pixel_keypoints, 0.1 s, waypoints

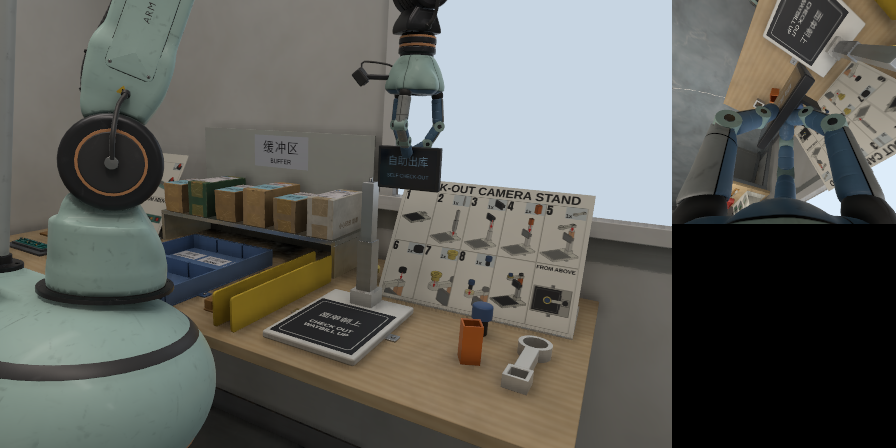R 125 -125 803, -3 98 21, 50 -17 85, 6, tips 0 -15 146, 5 7 142, -6 7 143. Base. Camera 420, 3 -97 -23

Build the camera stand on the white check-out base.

R548250596541351593547351596t500522487i482486485m518486485 B500500500
